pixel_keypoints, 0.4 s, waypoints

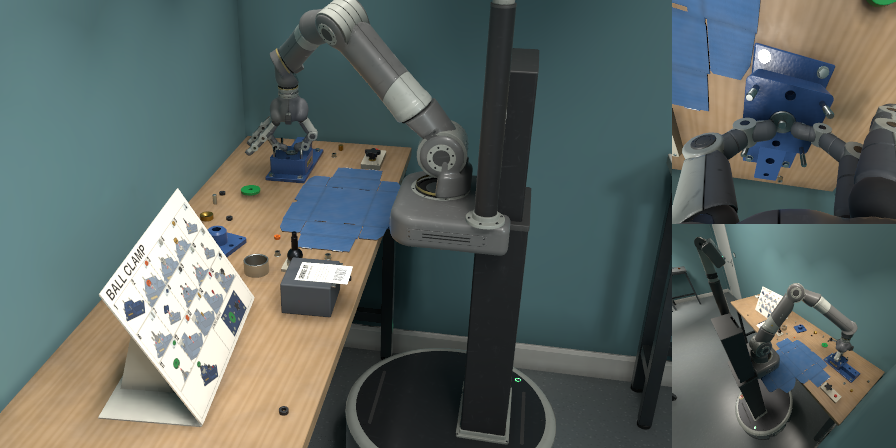R -136 -222 2383, 1 86 52, -100 0 2, 17, tips 0 -22 158, 30 121 160, 0 19 160, -30 124 158. Base. Camera 953, -1 -89 -45

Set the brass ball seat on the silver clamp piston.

R445318481457374482435375480t500486500i500505496m500514500r500500500
